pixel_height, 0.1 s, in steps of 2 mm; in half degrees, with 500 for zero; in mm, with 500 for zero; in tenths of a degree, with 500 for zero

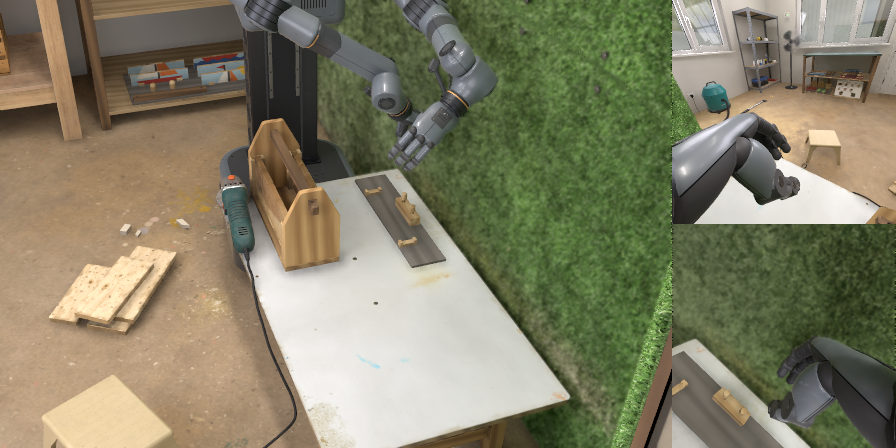R 223 1153 1933, 0 100 3, 88 -2 48, 34, tips 17 21 124, 26 72 124, 6 72 124, -13 41 67. L 153 946 1562, -54 83 17, 38 6 92, 36, tips 17 -20 124, 26 -73 125, 6 -73 125, -15 -74 121. Base. Camera 1711, 1 59 81, 100 -1 0

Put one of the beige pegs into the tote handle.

R416145279496502500499t500500500i500500500m500500500r500500500 L400150382500500500501t500500500i500501500m500500500r500500500 B500500500
